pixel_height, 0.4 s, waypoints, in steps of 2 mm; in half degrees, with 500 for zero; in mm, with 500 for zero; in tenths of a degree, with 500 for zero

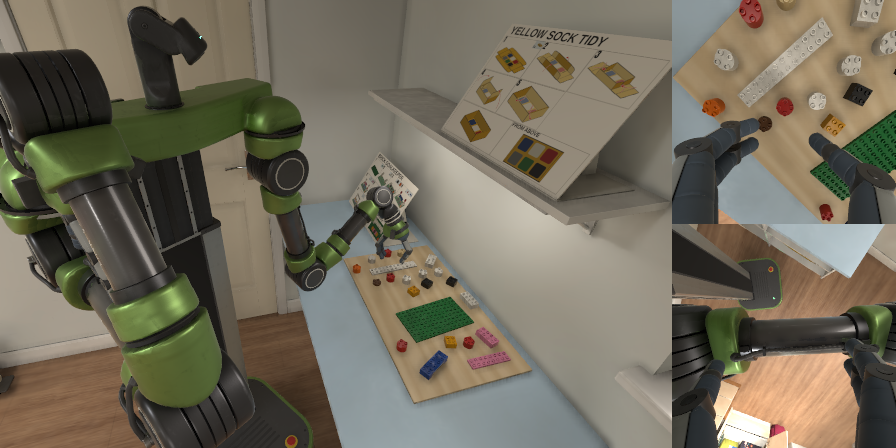R -305 305 379, 0 100 0, 76 0 -65, 126, tips 0 -75 146, 12 74 147, -12 74 147. L 219 794 1038, 0 100 0, 89 0 -46, 54, tips 0 36 145, 12 -35 146, -12 -35 146. Base. Camera 1699, 1 54 84, 100 -2 0

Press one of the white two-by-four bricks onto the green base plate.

R101260697 L423248440500500500501t500500500i500500500m500500500 B500500500
